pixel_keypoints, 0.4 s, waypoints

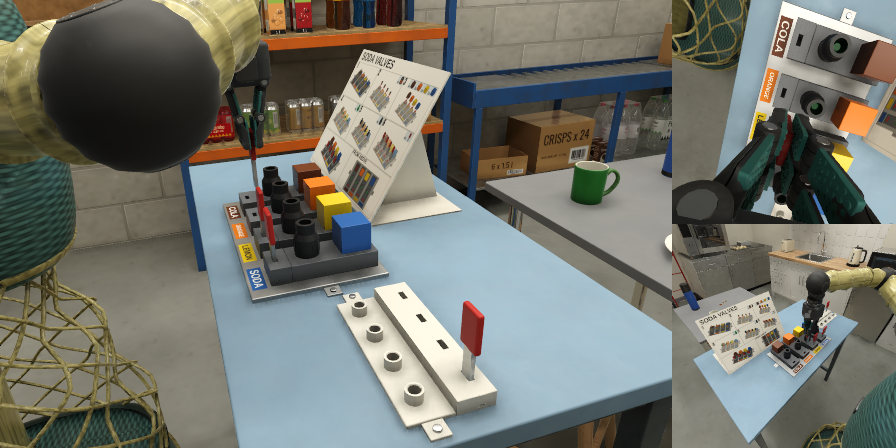R -142 -147 850, 4 91 42, 95 -17 26, 7. Base. Camera 405, -4 -91 -42

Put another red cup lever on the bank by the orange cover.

R403299538406405538418402536
